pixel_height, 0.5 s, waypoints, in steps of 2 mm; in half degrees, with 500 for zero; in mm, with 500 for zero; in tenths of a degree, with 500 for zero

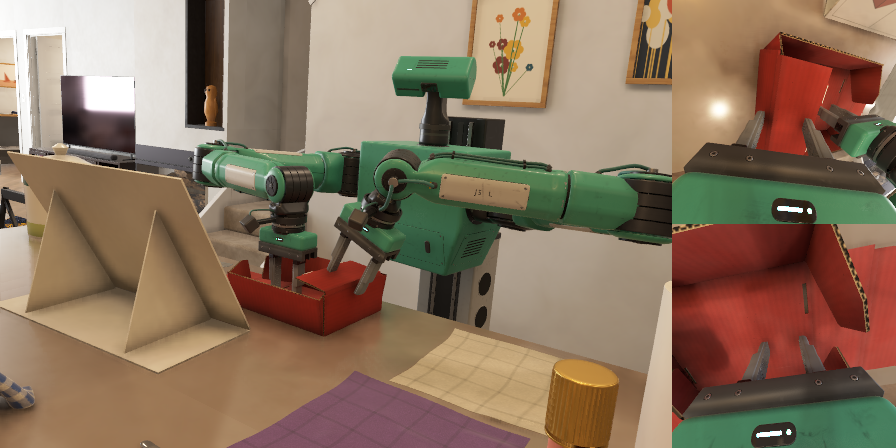R -78 350 1044, 0 100 0, -81 0 59, 44. L 36 284 942, -33 91 25, -73 -41 55, 57. Base. Camera 1286, 1 20 98, 100 -6 0

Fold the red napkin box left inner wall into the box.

R285266492500569500500 L346277499499500499499 B500500500
